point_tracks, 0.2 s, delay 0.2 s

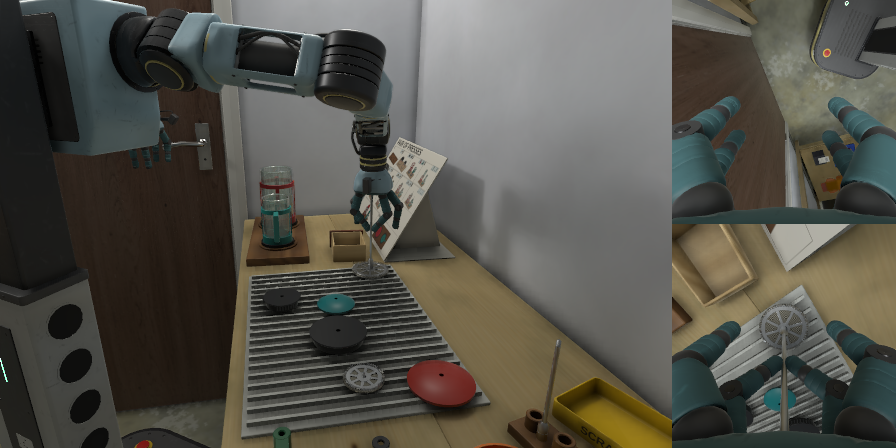R 88 0 991, 4 92 38, 92 12 -38, 78, tips 19 -47 131, 19 47 131, -19 8 128, -19 -8 128. L -511 -177 1183, 1 95 32, -17 31 -93, 80, tips 19 48 131, 19 -48 131, -19 -48 131, -19 48 131. Base. Camera 1201, -1 -95 -32
0: (372.4, 173.3, 0.945)
1: (353.2, 220.7, 1.010)
2: (393.2, 225.5, 0.973)
3: (0.019, -0.047, 0.131)
4: (0.019, 0.047, 0.131)
5: (-0.019, 0.008, 0.128)
6: (-0.019, -0.008, 0.128)
10: (145.0, 115.0, 1.144)
11: (140.7, 162.6, 1.136)
12: (161.3, 156.4, 1.229)
13: (0.019, 0.048, 0.131)
14: (0.019, -0.048, 0.131)
15: (-0.019, -0.048, 0.131)
16: (-0.019, 0.048, 0.131)
base: (0.000, 0.000, 0.000)

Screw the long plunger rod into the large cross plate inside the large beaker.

0: (374.7, 174.4, 0.942)
1: (368.4, 219.1, 1.026)
2: (387.3, 231.7, 0.939)
5: (-0.019, -0.005, 0.121)
6: (-0.019, 0.005, 0.121)
10: (145.1, 115.0, 1.144)
11: (140.6, 162.7, 1.136)
12: (161.4, 156.4, 1.229)
